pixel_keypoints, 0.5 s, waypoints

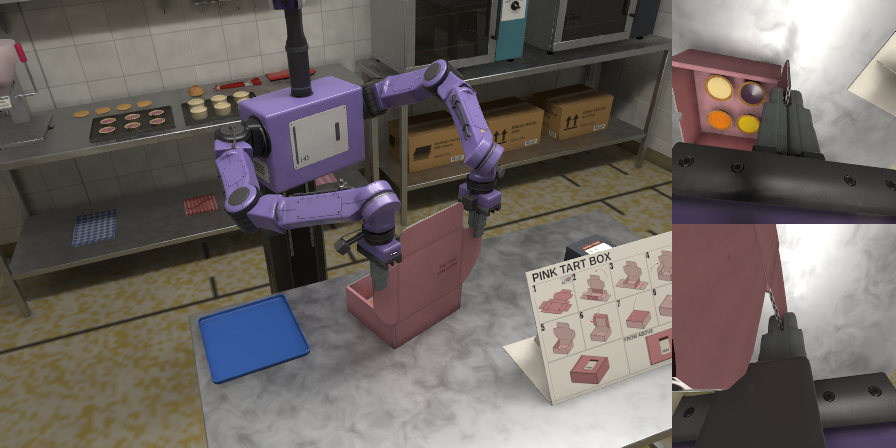R 98 132 1195, 6 84 54, 59 40 -70, 2. L 355 17 1347, 6 84 54, 59 41 -70, 5. Base. Camera 1838, -7 -84 -54

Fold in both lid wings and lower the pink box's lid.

R541520500540584498545589502 L642447500641511502635506498 B500500500
